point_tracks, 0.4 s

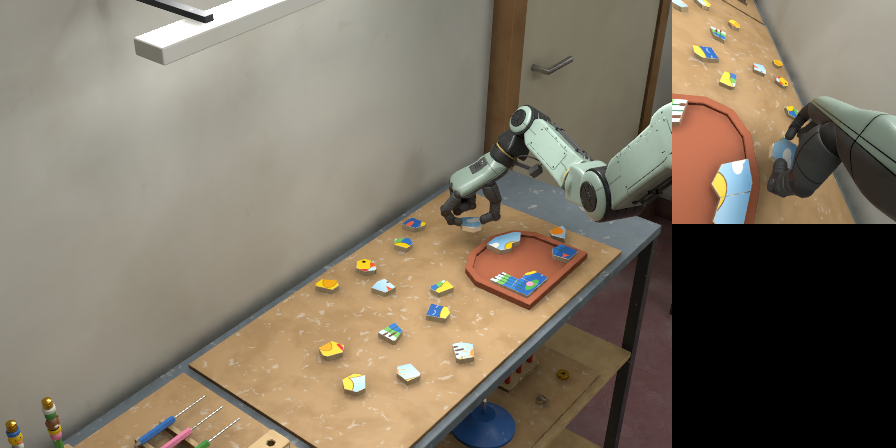R 302 0 2138, 2 83 55, -99 9 -9, 23, tips 22 27 129, 22 85 131, 8 54 76, -14 51 67. Base. Camera 1227, -2 -84 -54
0: (472.4, 177.2, 2.072)
1: (478.8, 222.2, 2.140)
2: (459.9, 223.9, 2.136)
3: (0.022, 0.027, 0.129)
4: (0.022, 0.085, 0.131)
5: (0.008, 0.054, 0.076)
6: (-0.014, 0.051, 0.067)
base: (0.000, 0.000, 0.000)

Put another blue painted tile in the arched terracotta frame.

0: (486.4, 189.4, 2.031)
1: (487.6, 233.7, 2.104)
2: (478.4, 238.2, 2.090)
3: (0.022, 0.033, 0.127)
4: (0.024, 0.078, 0.129)
5: (0.008, 0.053, 0.077)
6: (-0.013, 0.051, 0.068)
